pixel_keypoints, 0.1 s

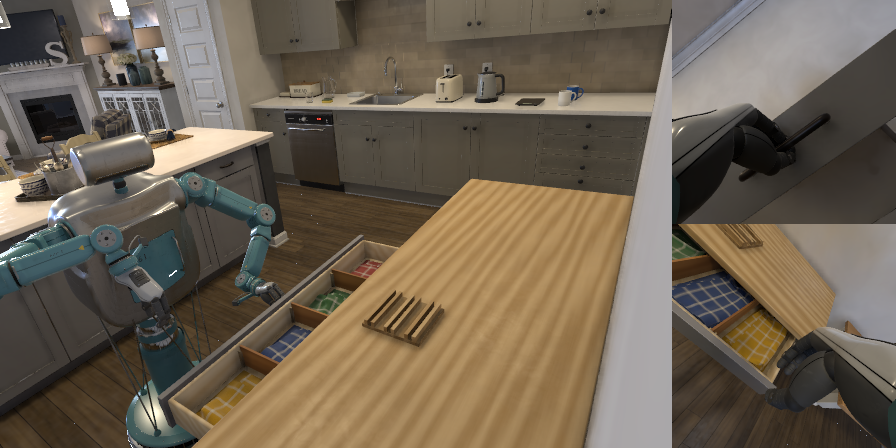R -450 231 1066, -2 86 50, 82 30 -49, 35, tips 15 22 124, 21 72 125, 4 72 125. L -178 286 1435, 65 68 -34, -34 66 67, 0, tips 15 -43 123, 20 -51 124, 5 -48 123. Base. Camera 1616, -11 -90 -43

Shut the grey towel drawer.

R311579500t500499500i500500500m500500500 L431588489452629489453625489t502484493i499508496m500502499 B500500500
